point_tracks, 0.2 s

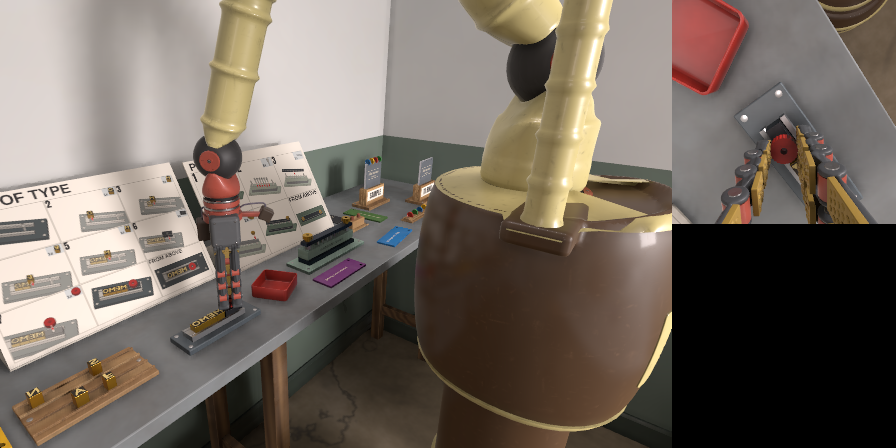R -213 140 793, -3 93 36, 33 35 -87, 24. Base. Camera 1332, 2 -93 -36
0: (223.8, 238.1, 0.749)
1: (227.2, 287.8, 0.812)
2: (229.3, 298.8, 0.774)
base: (0.000, 0.000, 0.000)

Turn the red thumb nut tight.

0: (224.5, 237.8, 0.750)
1: (232.5, 288.8, 0.809)
2: (225.4, 297.4, 0.778)
